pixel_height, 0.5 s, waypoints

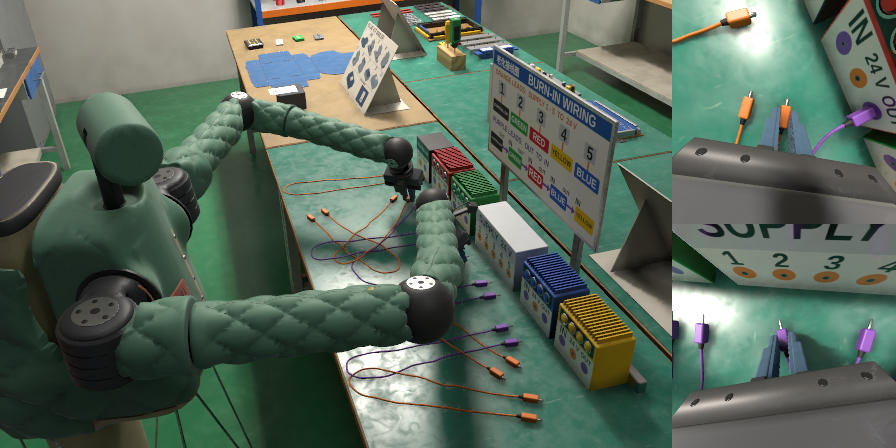R 256 1002 1427, 36 91 22, 51 0 -86, 13. L 154 997 1757, 18 91 38, 90 0 -43, 13. Camera 1024, -4 52 85, 100 7 0

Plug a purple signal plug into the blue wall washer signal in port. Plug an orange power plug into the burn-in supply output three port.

R464248073500508500487 L419193078500526500487
